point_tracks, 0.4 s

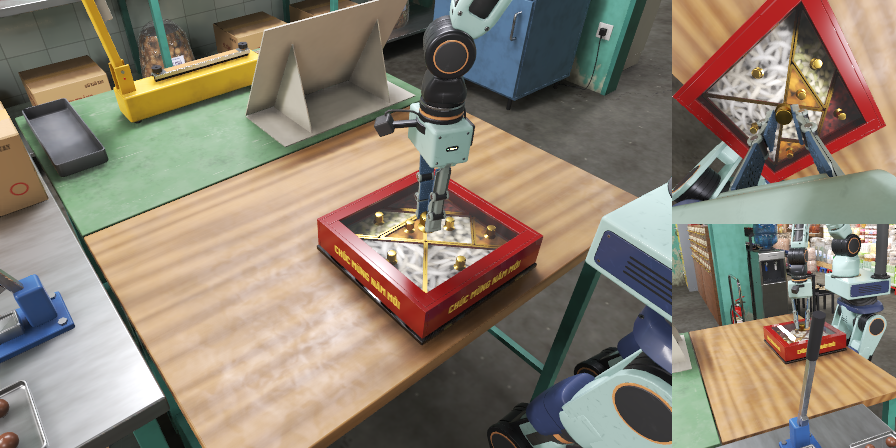R 155 -18 874, 2 77 63, -26 -61 75, 27. Camera 656, -2 -77 -64
0: (435.4, 150.2, 0.798)
1: (433.7, 220.8, 0.857)
2: (422.6, 204.0, 0.892)

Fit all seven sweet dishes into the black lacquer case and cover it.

0: (435.3, 152.8, 0.801)
1: (430.3, 218.0, 0.870)
2: (425.6, 210.9, 0.885)
